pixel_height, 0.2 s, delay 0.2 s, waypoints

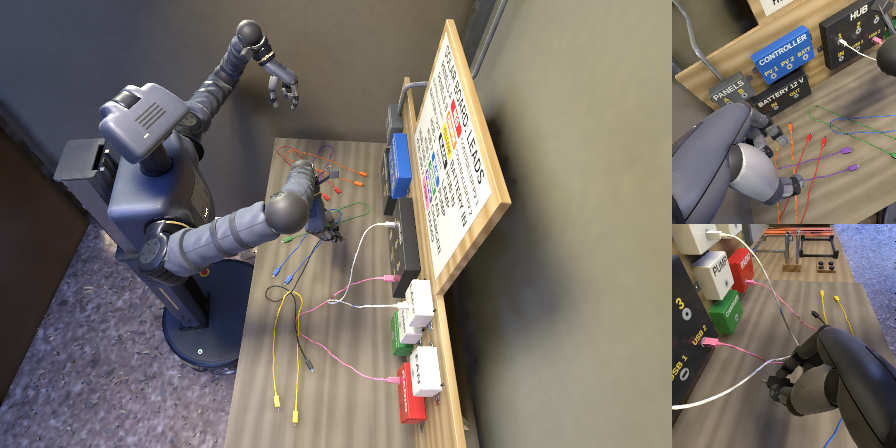R 47 939 589, 59 80 -12, -20 0 -98, 0, tips 15 37 125, 16 59 126, 7 45 63, -10 43 56, -22 42 51. L -129 753 966, -3 97 -26, -99 0 12, 24, tips 15 -20 125, 16 -74 126, 6 -44 74, -10 -41 66, -21 -39 60. Base. Camera 1116, 4 83 56, 100 -5 0

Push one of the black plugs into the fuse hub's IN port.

R352226170500493499499t504533484i507466482m500500501r500499501l500500500 L284104363499501500501t500501500i500500500m500500500r500500500l500500500 B500500500
